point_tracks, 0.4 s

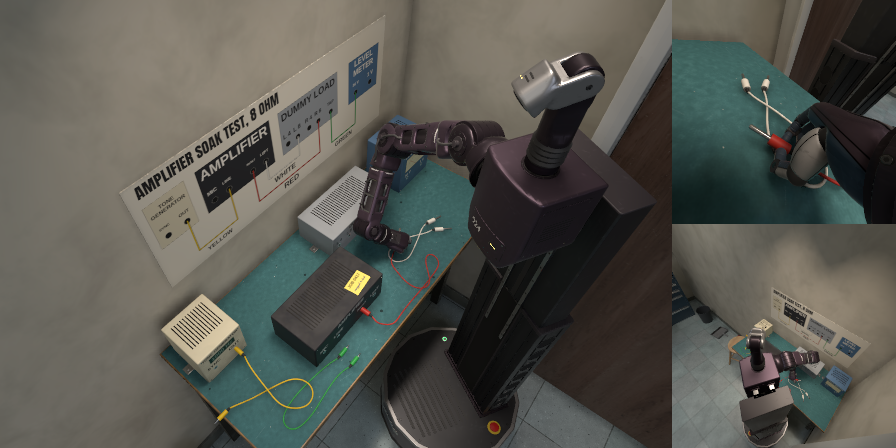R 203 60 1514, 9 26 96, 98 16 -14, 3, tips 15 27 90, 15 48 92, 5 38 53, -8 34 48, -18 34 43. Base. Camera 1234, -2 -63 -78
0: (398.7, 232.4, 1.399)
1: (393.8, 240.8, 1.516)
2: (400.8, 242.0, 1.513)
3: (0.015, 0.027, 0.090)
4: (0.015, 0.048, 0.092)
5: (0.005, 0.038, 0.053)
6: (-0.008, 0.034, 0.048)
7: (-0.018, 0.034, 0.043)
base: (0.000, 0.000, 0.000)

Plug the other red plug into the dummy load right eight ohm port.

0: (407.1, 220.7, 1.370)
1: (395.0, 231.5, 1.484)
2: (401.2, 231.9, 1.485)
3: (0.016, 0.043, 0.082)
4: (0.019, 0.033, 0.081)
5: (0.005, 0.037, 0.053)
6: (-0.008, 0.035, 0.047)
7: (-0.018, 0.035, 0.043)
